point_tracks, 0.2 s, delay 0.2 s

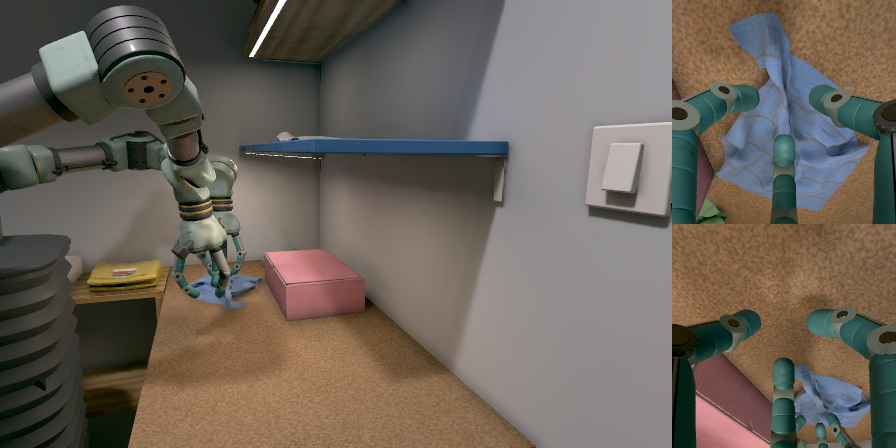R -252 126 836, 6 94 32, -82 -14 55, 39, tips 0 -28 147, 24 14 146, -24 14 146. L -287 114 1071, 1 99 12, -74 9 -67, 41, tips 0 29 146, 25 -14 146, -25 -14 146. Base. Camera 385, 1 -99 -17
0: (198.8, 229.9, 0.797)
1: (218.7, 289.7, 0.820)
2: (199.2, 283.2, 0.852)
3: (0.000, -0.028, 0.147)
4: (0.024, 0.014, 0.146)
5: (-0.024, 0.014, 0.146)
10: (220.5, 221.0, 1.057)
11: (211.2, 269.6, 1.051)
12: (233.4, 265.7, 1.092)
13: (0.000, 0.029, 0.146)
14: (0.025, -0.014, 0.146)
15: (-0.025, -0.014, 0.146)
base: (0.000, 0.000, 0.000)

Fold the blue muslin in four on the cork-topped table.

0: (198.8, 229.8, 0.798)
1: (218.7, 289.7, 0.820)
2: (199.2, 283.2, 0.853)
3: (0.000, -0.027, 0.147)
10: (199.9, 212.5, 1.093)
11: (192.2, 259.8, 1.082)
12: (211.5, 255.7, 1.133)
